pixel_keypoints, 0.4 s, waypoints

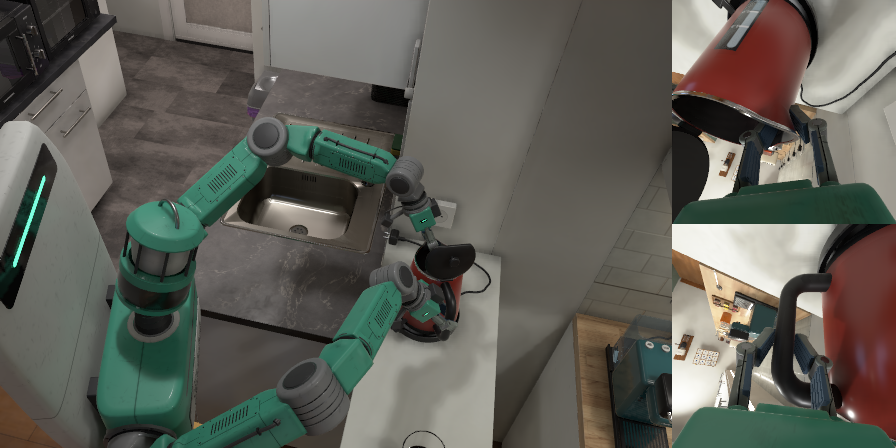R 264 221 1417, 67 46 59, -12 -71 69, 24. L 242 61 1513, 38 79 49, -12 -48 87, 12. Base. Camera 1480, 5 -70 -72

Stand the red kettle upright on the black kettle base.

R580609499615656494607621505 L580480502592527511599547492 B500500500
